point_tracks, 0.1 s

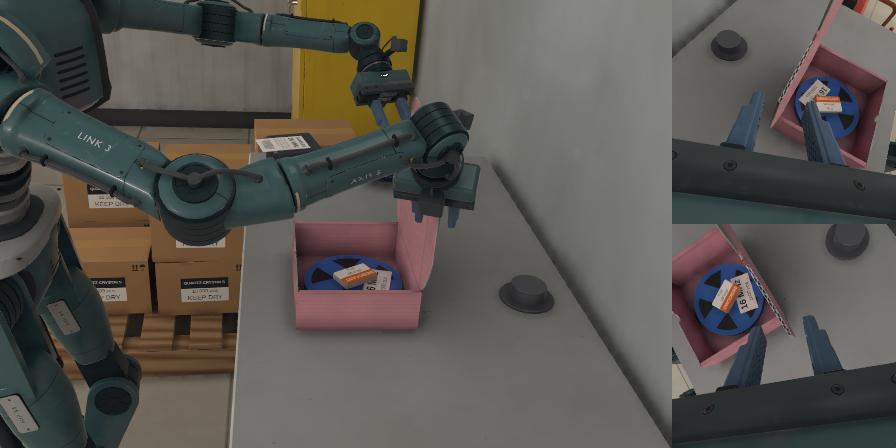R 147 -12 1077, 11 47 87, 96 17 -21, 38. L 117 -181 1385, 29 88 -37, -92 15 -37, 38. Base. Camera 743, 5 -88 -48
0: (435.6, 171.3, 0.972)
1: (415.6, 211.7, 1.083)
2: (454.4, 218.1, 1.071)
10: (377.1, 76.5, 1.429)
11: (383.1, 129.3, 1.375)
12: (410.3, 126.3, 1.396)
base: (0.000, 0.000, 0.000)

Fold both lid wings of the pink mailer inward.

0: (434.5, 181.2, 0.995)
1: (415.0, 220.3, 1.106)
2: (453.1, 226.6, 1.094)
10: (380.4, 88.0, 1.422)
11: (387.1, 141.5, 1.367)
12: (414.2, 138.2, 1.389)
